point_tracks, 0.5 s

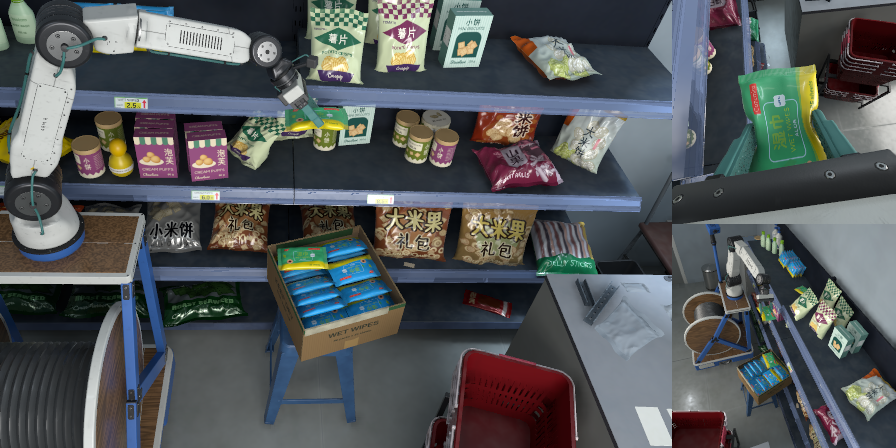R -50 -283 1540, 57 61 55, 13 60 -79, 66. Camera 1656, 9 -71 -70
0: (287.7, 80.6, 1.474)
1: (314.4, 107.4, 1.574)
2: (317.7, 122.2, 1.506)

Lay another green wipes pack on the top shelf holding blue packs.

0: (262.8, 37.7, 1.438)
1: (291.4, 68.0, 1.539)
2: (292.3, 82.4, 1.473)
